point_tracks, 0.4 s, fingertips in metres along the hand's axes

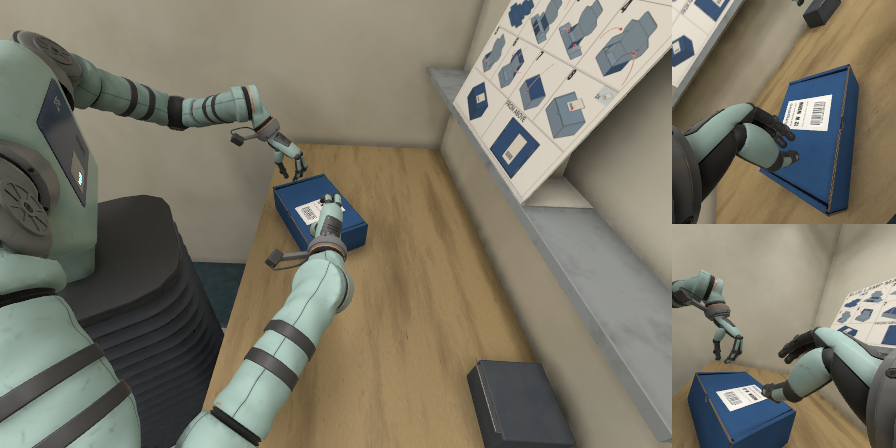R -34 -20 609, -27 -12 95, 44 -90 1, 43, tips 13 11 104, 18 67 105, 3 67 105. L -119 -127 798, -2 73 68, -98 -16 13, 13, tips 11 -26 104, 20 -51 106, 3 -52 106. Base. Camera 1405, 3 -73 -68
0: (334.3, 219.7, 0.495)
1: (311.3, 227.2, 0.609)
2: (325.3, 199.1, 0.610)
3 thumb: (0.013, 0.011, 0.104)
4 index: (0.018, 0.067, 0.105)
5 middle: (0.003, 0.067, 0.105)
10: (286.1, 132.7, 0.716)
11: (284.0, 174.2, 0.800)
12: (296.0, 175.9, 0.795)
13 thumb: (0.011, -0.026, 0.104)
14 index: (0.020, -0.051, 0.106)
15 middle: (0.003, -0.052, 0.106)
base: (0.000, 0.000, 0.000)

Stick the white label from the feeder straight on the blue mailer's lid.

0: (334.2, 219.6, 0.495)
1: (311.2, 227.1, 0.609)
2: (325.3, 198.9, 0.610)
3 thumb: (0.013, 0.012, 0.104)
5 middle: (0.004, 0.067, 0.105)
10: (274.6, 112.2, 0.739)
11: (269.2, 154.2, 0.824)
12: (289.0, 156.7, 0.818)
13 thumb: (0.012, -0.015, 0.104)
14 index: (0.018, -0.063, 0.106)
15 middle: (0.003, -0.063, 0.106)
